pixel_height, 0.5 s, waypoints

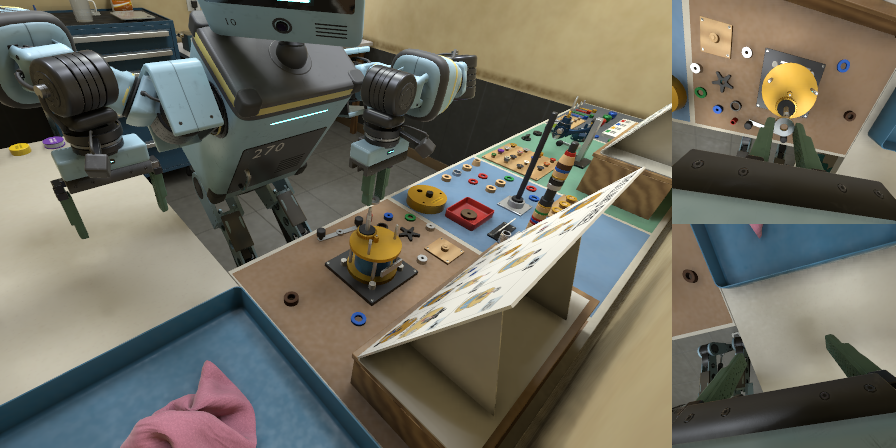R -320 367 474, 0 100 0, -75 0 -66, 110. L 100 393 614, 0 100 1, -74 1 -67, 26. Base. Camera 577, 4 61 79, 100 -6 0

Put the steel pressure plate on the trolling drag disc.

R123215211500500500500 L370199175500500500491 B499500500
